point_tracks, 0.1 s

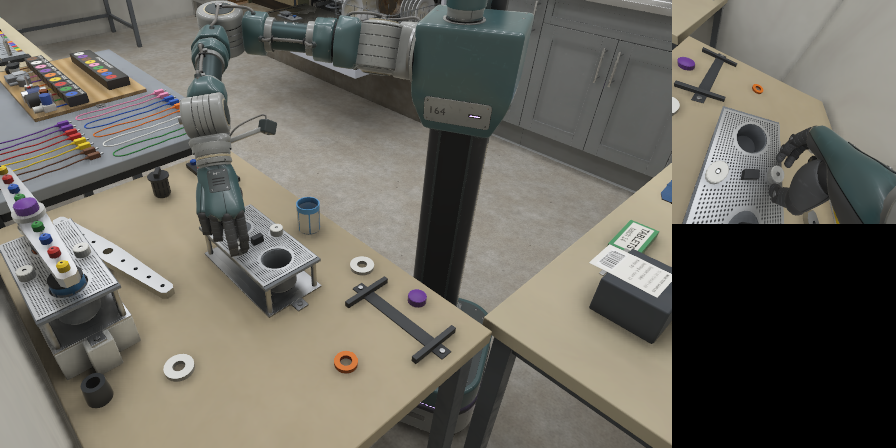R -177 29 889, 1 79 61, 26 59 -76, 30, tips 15 25 124, 24 69 125, 6 69 125, -10 40 66, -21 39 59. Base. Camera 1458, -1 -80 -60
0: (226.3, 182.7, 0.815)
1: (234.7, 230.6, 0.908)
2: (237.8, 247.7, 0.870)
3: (0.015, 0.025, 0.124)
4: (0.024, 0.069, 0.125)
5: (0.006, 0.069, 0.125)
6: (-0.010, 0.040, 0.066)
7: (-0.021, 0.039, 0.059)
base: (0.000, 0.000, 0.000)

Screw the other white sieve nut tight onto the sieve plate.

0: (226.1, 182.6, 0.817)
1: (229.3, 232.4, 0.906)
2: (242.6, 246.5, 0.873)
3: (0.015, 0.024, 0.124)
5: (0.006, 0.070, 0.125)
